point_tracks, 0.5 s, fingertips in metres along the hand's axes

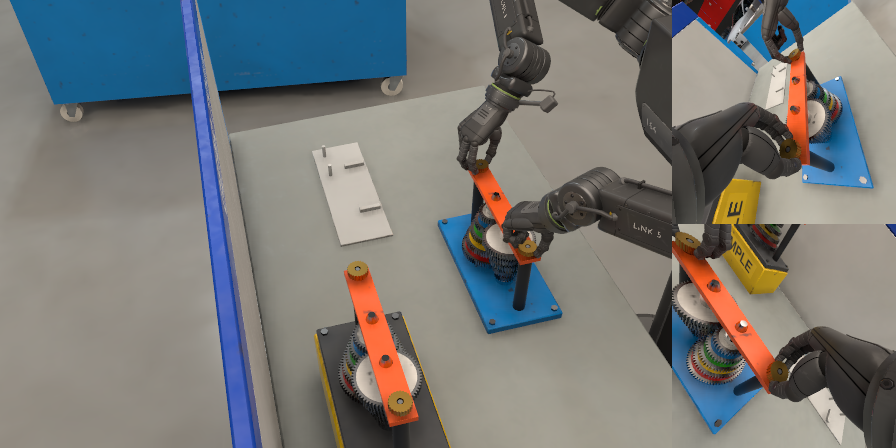R 270 -113 1342, 8 71 69, -85 42 -33, 23, tips 11 21 104, 21 57 106, 5 56 105, -8 34 55, -18 33 49. L 315 35 1183, 8 72 69, 66 48 -57, 25, tips 13 -18 105, 20 -56 105, 5 -56 105, -8 -34 55, -18 -33 50. Base. Camera 1047, -8 -71 -70
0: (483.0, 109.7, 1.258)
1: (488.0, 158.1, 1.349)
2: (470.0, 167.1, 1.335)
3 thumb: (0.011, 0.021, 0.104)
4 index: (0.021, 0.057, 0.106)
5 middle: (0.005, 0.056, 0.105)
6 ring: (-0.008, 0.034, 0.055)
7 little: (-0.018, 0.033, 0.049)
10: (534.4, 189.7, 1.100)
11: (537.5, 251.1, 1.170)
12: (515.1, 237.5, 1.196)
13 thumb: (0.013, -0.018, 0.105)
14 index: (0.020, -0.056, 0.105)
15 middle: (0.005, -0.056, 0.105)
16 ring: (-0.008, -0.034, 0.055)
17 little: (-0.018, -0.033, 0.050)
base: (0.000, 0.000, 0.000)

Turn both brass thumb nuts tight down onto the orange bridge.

0: (483.1, 110.3, 1.257)
1: (485.5, 162.4, 1.341)
2: (472.3, 164.1, 1.340)
3 thumb: (0.018, 0.049, 0.094)
4 index: (0.018, 0.043, 0.101)
5 middle: (0.004, 0.043, 0.100)
6 ring: (-0.008, 0.033, 0.051)
7 little: (-0.017, 0.033, 0.045)
10: (534.3, 190.5, 1.099)
11: (530.0, 250.1, 1.173)
12: (522.5, 239.3, 1.192)
13 thumb: (0.013, -0.041, 0.098)
14 index: (0.018, -0.044, 0.101)
15 middle: (0.005, -0.047, 0.101)
16 ring: (-0.008, -0.034, 0.051)
17 little: (-0.017, -0.033, 0.047)
base: (0.000, 0.000, 0.001)
